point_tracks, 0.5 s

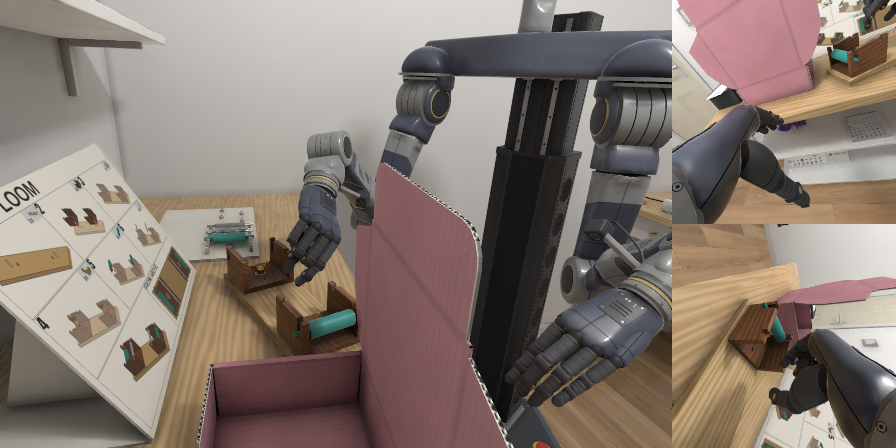R -64 76 642, -55 83 -2, 45 28 -85, 19, tips 15 23 125, 15 71 125, 7 43 74, -10 40 66, -21 39 59. L 262 188 510, -37 83 41, 82 8 57, 96, tips 15 12 123, 21 -106 124, 4 -106 125, -13 -107 122, -28 -104 102. Base. Camera 391, 3 -94 -34
0: (336.7, 208.0, 0.645)
1: (290.4, 266.4, 0.659)
2: (299.4, 275.6, 0.625)
3: (0.015, 0.023, 0.125)
4: (0.015, 0.071, 0.125)
5: (0.007, 0.043, 0.074)
6: (-0.010, 0.040, 0.066)
7: (-0.021, 0.039, 0.059)
10: (604.8, 300.2, 0.461)
11: (565.6, 366.4, 0.543)
12: (517.6, 378.1, 0.477)
13: (0.015, 0.012, 0.123)
14: (0.021, -0.106, 0.124)
15: (0.004, -0.106, 0.125)
16: (-0.013, -0.107, 0.122)
17: (-0.028, -0.104, 0.102)
base: (0.000, 0.000, 0.000)

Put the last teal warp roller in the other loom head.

0: (301.1, 194.4, 0.739)
1: (260.6, 243.5, 0.760)
2: (264.8, 251.1, 0.726)
4: (0.014, 0.070, 0.125)
6: (-0.010, 0.041, 0.066)
10: (604.8, 300.2, 0.461)
11: (565.6, 366.4, 0.543)
12: (517.6, 378.2, 0.477)
